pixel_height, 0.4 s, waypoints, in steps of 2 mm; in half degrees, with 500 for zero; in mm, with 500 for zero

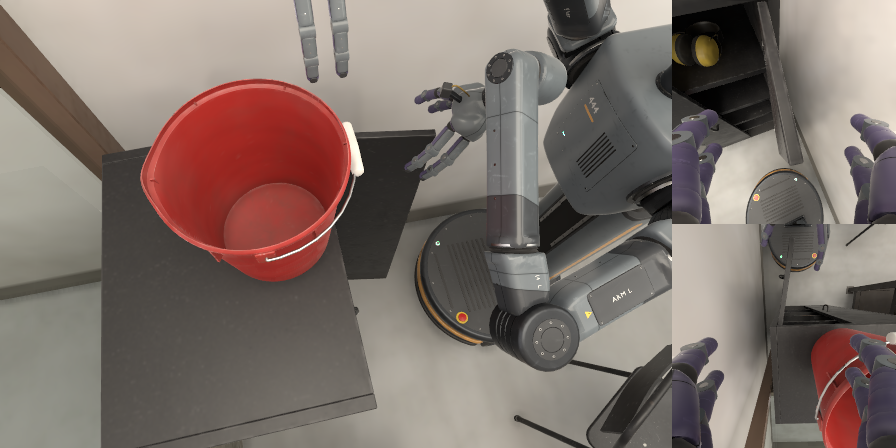R -37 479 535, 0 100 0, 21 0 -98, 151, tips 22 -87 176, 22 87 176, -22 87 176, -22 -87 176. L 183 789 546, -57 81 13, 18 -3 98, 151, tips 22 87 175, 22 -87 176, -22 -88 176, -22 88 176. Camera 2012, -1 92 39, 100 1 0

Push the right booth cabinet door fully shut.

R315025767 L407141599496468495500i500500500m500500500
